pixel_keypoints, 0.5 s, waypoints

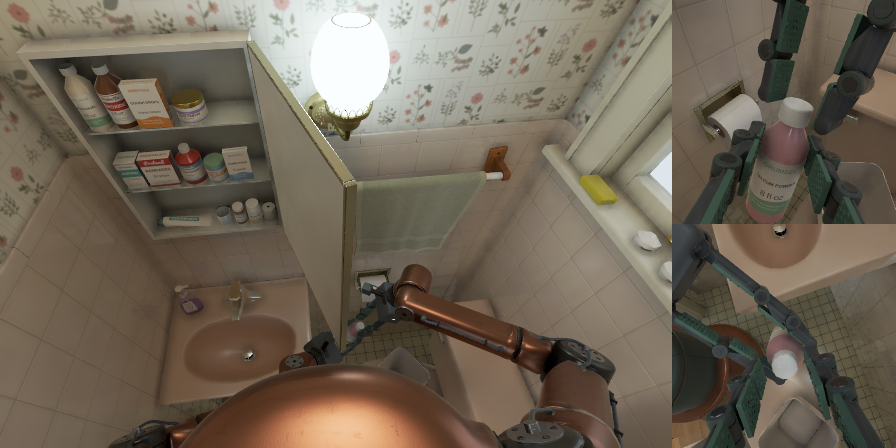R 83 303 1011, -43 59 69, -6 -78 63, 40. L 57 337 1050, 62 -17 77, 58 76 -29, 40. Camera 1596, 0 -62 -78

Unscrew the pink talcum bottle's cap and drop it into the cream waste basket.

R545625507525653519524644494 L493683500519661505515653494
